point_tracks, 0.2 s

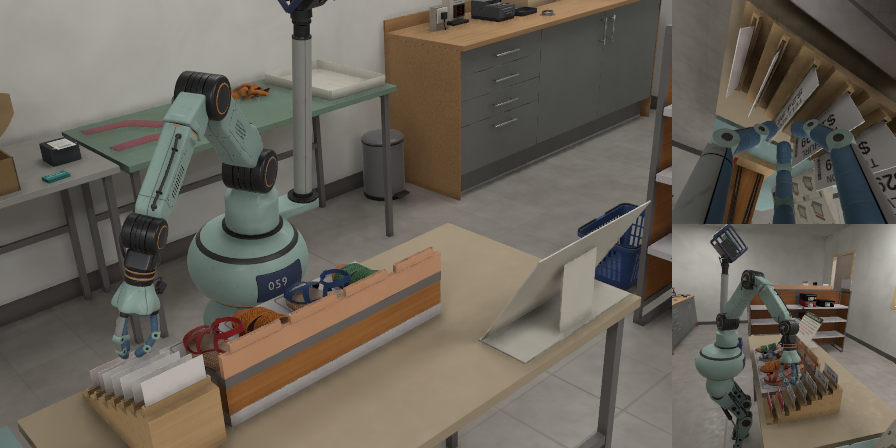R -425 259 1643, -18 96 23, 64 29 -71, 19, tips 0 -18 147, 15 9 147, -15 9 146. Base. Camera 1049, -6 -90 -42
0: (136.1, 294.1, 1.615)
1: (124.9, 344.7, 1.657)
2: (133.3, 352.3, 1.629)
3: (0.000, -0.018, 0.147)
4: (0.015, 0.009, 0.147)
5: (-0.015, 0.009, 0.146)
base: (0.000, 0.000, 0.000)

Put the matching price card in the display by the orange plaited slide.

0: (138.1, 300.5, 1.620)
1: (127.1, 351.0, 1.661)
2: (135.1, 358.2, 1.635)
3: (0.000, -0.015, 0.147)
4: (0.013, 0.007, 0.147)
5: (-0.013, 0.008, 0.146)
